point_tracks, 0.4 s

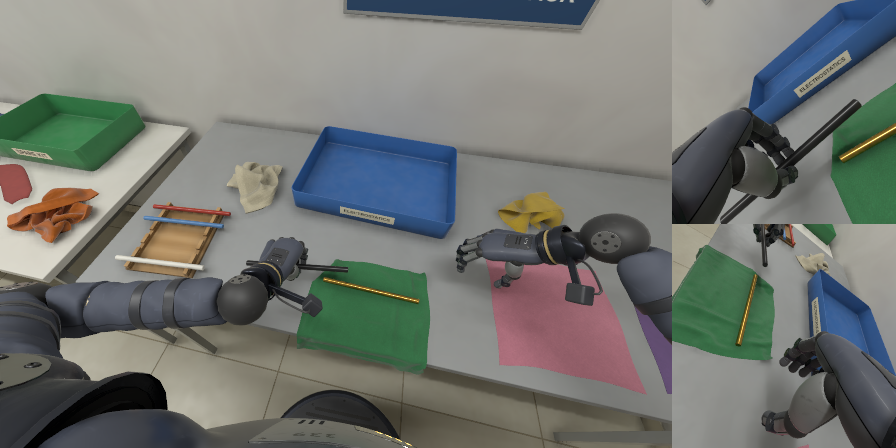R 306 107 575, 0 62 79, -84 -42 33, 60, tips 15 9 124, 21 84 125, 4 84 125, -13 84 121, -28 87 109. L -85 96 624, 8 37 92, -25 90 -35, 8, tips 15 -35 124, 21 -59 125, 4 -57 125, -13 -54 122, -28 -54 110. Base. Head 10 52. Camera 642, 0 -61 -79
0: (507.8, 241.6, 0.481)
1: (499.1, 282.8, 0.562)
2: (460.8, 264.5, 0.588)
3: (0.015, 0.009, 0.124)
4: (0.021, 0.084, 0.125)
5: (0.004, 0.084, 0.125)
6: (-0.013, 0.084, 0.121)
7: (-0.028, 0.087, 0.109)
10: (285.2, 249.9, 0.513)
11: (296.3, 270.5, 0.619)
12: (299.8, 258.9, 0.629)
13: (0.015, -0.035, 0.124)
14: (0.021, -0.059, 0.125)
15: (0.004, -0.057, 0.125)
16: (-0.013, -0.054, 0.122)
17: (-0.028, -0.054, 0.110)
base: (0.000, 0.000, 0.000)
head: (0.175, 0.909)

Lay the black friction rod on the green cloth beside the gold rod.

0: (507.7, 241.7, 0.481)
1: (499.0, 282.9, 0.562)
2: (460.6, 264.6, 0.588)
6: (-0.013, 0.085, 0.121)
10: (327.8, 264.1, 0.500)
11: (333.0, 277.1, 0.611)
12: (335.3, 268.4, 0.617)
13: (0.015, -0.052, 0.118)
14: (0.020, -0.049, 0.122)
15: (0.004, -0.053, 0.123)
16: (-0.013, -0.051, 0.121)
17: (-0.028, -0.054, 0.109)
head: (0.177, 0.909)
